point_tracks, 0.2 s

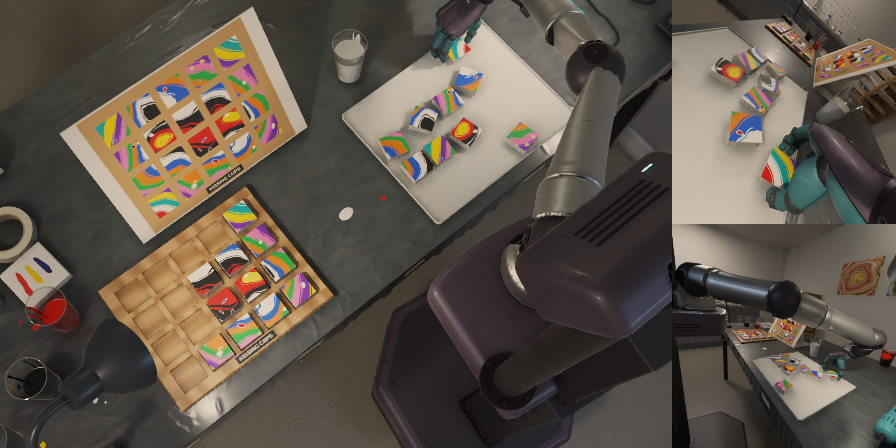R 261 -389 1650, 0 34 94, -82 54 -19, 58, tips 15 11 124, 24 83 125, 6 84 125, -10 41 65, -22 39 59. Base. Camera 1448, 0 -34 -94
0: (462.6, 13.5, 1.537)
1: (467.9, 37.4, 1.658)
2: (440.0, 54.9, 1.643)
3: (0.015, 0.011, 0.124)
4: (0.024, 0.083, 0.125)
5: (0.006, 0.084, 0.125)
6: (-0.010, 0.041, 0.065)
7: (-0.022, 0.039, 0.059)
base: (0.000, 0.000, 0.000)

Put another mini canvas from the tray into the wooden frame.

0: (462.6, 13.5, 1.537)
1: (466.1, 38.5, 1.657)
2: (441.7, 53.8, 1.644)
3: (0.015, 0.016, 0.124)
4: (0.024, 0.078, 0.125)
5: (0.006, 0.079, 0.125)
7: (-0.021, 0.039, 0.059)
